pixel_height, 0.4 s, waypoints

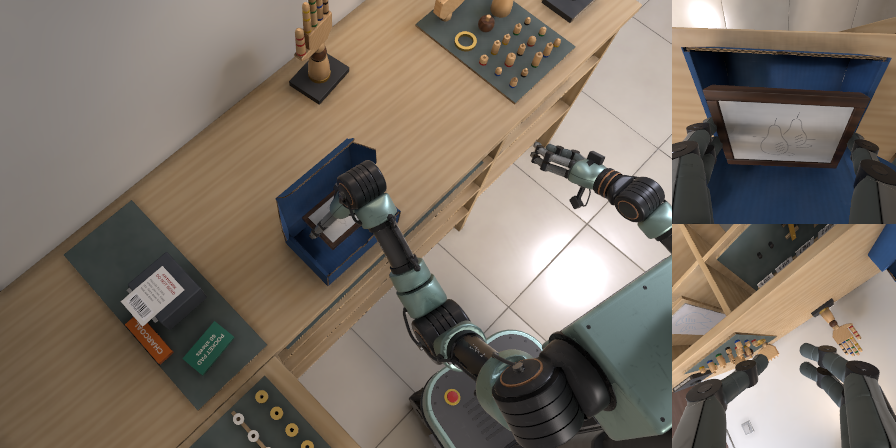R 459 1259 677, -59 41 69, -79 -47 -40, 34, tips 0 -26 146, 12 25 147, -12 25 147. L 0 1278 539, -16 97 18, -73 0 -68, 126, tips 0 77 144, 12 -76 145, -12 -75 145. Base. Camera 1402, -1 93 37, 100 1 0

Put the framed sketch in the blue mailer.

R544150144500500500501t500500500i500500500m500501500 L341220075500500501495t500481506i500515505m500515505 B500500500
